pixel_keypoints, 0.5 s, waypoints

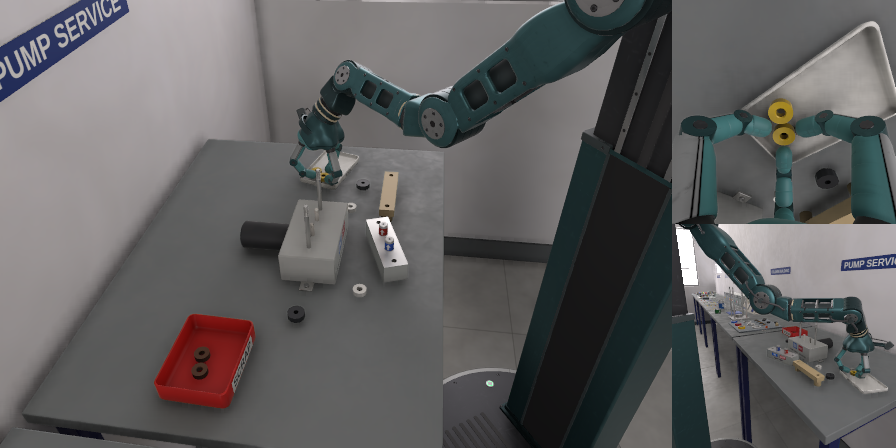R -28 -105 1230, 3 78 62, 100 -2 -3, 30, tips 0 -23 137, 20 11 137, -20 12 136. Base. Camera 687, -3 -78 -62

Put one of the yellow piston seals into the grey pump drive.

R484358500479429500495429500t500508500i493496500m506497500 B500500500
